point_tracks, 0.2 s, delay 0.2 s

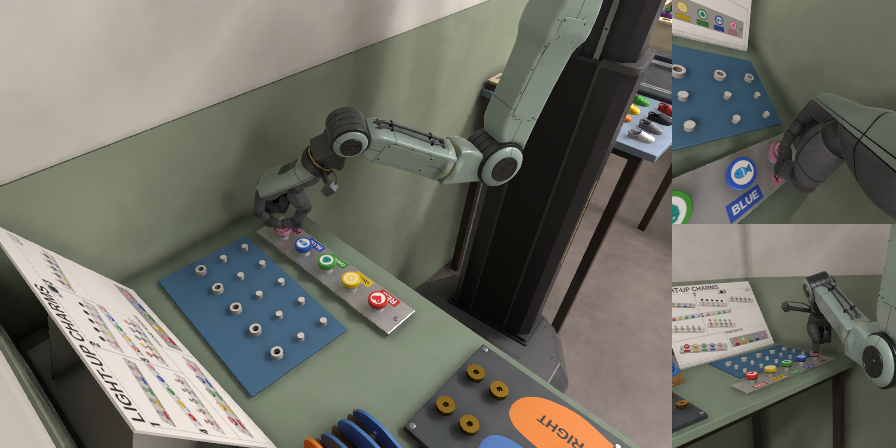R -113 6 1042, -4 76 65, -98 -14 11, 0, tips 22 48 127, 26 61 129, 8 53 78, -13 49 70. Camera 1535, 1 -76 -65
0: (278.2, 178.6, 0.964)
1: (284.9, 226.7, 1.041)
2: (275.5, 225.3, 1.043)
3: (0.022, 0.048, 0.127)
4: (0.026, 0.061, 0.129)
5: (0.008, 0.053, 0.078)
6: (-0.013, 0.049, 0.070)

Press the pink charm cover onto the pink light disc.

0: (277.9, 168.7, 0.948)
1: (288.4, 218.5, 1.024)
2: (272.7, 216.4, 1.028)
3: (0.022, 0.030, 0.129)
4: (0.023, 0.081, 0.131)
5: (0.008, 0.052, 0.085)
6: (-0.013, 0.049, 0.077)
